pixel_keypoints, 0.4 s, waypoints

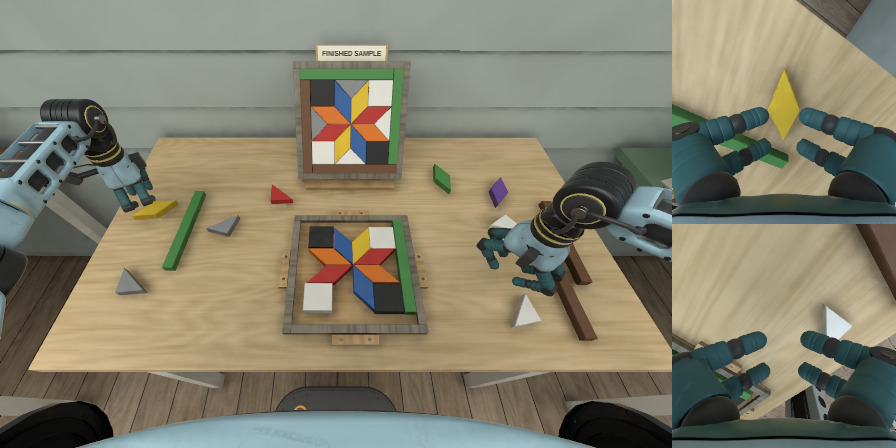R 327 90 537, 0 57 82, 69 59 -41, 29, tips 19 -23 109, 19 22 110, -19 22 109, -19 -22 109. L -458 -58 671, -1 57 82, -48 -72 50, 25, tips 19 21 109, 19 -21 109, -19 -21 109, -19 21 109. Base. Head 0 55. Camera 568, 0 -57 -82

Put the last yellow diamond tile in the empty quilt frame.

R706518501658557498679580503i500500500m500500500r500501500 L291429561318468554322489551t500503500i500498500m500497500r500503500 B500500500
